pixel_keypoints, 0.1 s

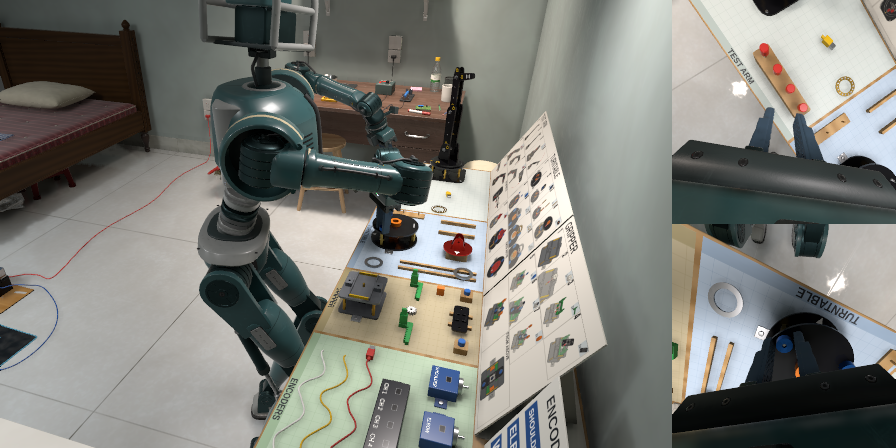R 136 7 1428, -1 88 48, -35 -46 82, 27. L 183 -229 1667, 37 70 61, 46 44 -77, 27. Base. Camera 1547, 2 -87 -49

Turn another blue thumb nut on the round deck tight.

R548446500552507504539499496 L541355500 B500500500
